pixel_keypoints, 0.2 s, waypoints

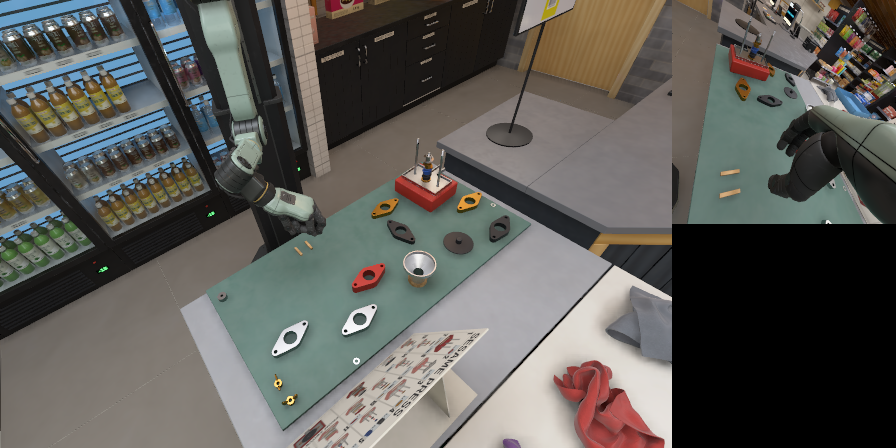R -93 14 954, 9 66 74, 100 -6 -8, 43, tips 19 25 149, 31 87 150, 8 87 150, -13 48 79. Base. Camera 1685, -10 -69 -72

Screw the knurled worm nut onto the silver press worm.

R442477499439521501463522494t500500500r500501500 B500500500
